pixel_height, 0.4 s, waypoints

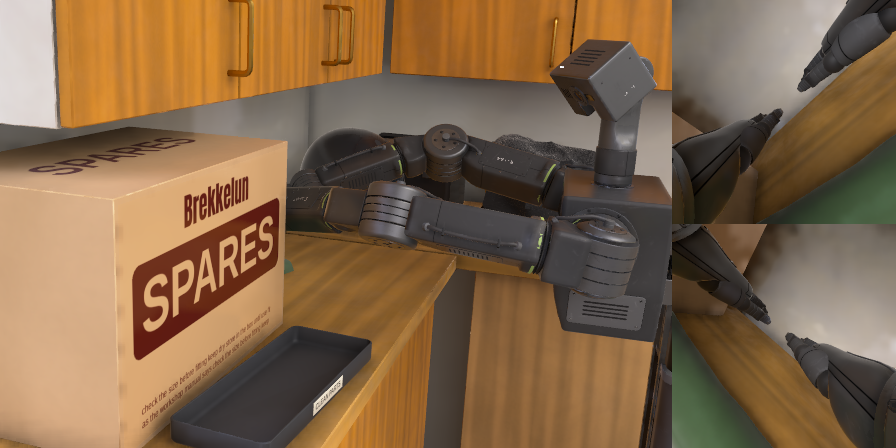R -187 475 1588, -31 94 -13, -95 -30 9, 25, tips 47 87 62, 23 120 81, 3 129 85, -15 121 82, -34 103 71. L -223 475 1476, -27 96 9, 91 29 -31, 23, tips 47 -87 63, 22 -120 81, 4 -126 89, -14 -121 82, -34 -103 71. Base. Camera 515, 1 25 97, 100 -4 0

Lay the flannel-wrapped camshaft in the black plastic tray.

R258241075474498468499t500500500i500500500m500500500r500500500 L236255074489501468501t499499500i500500500m500498497r500500501l500501501 B500500500
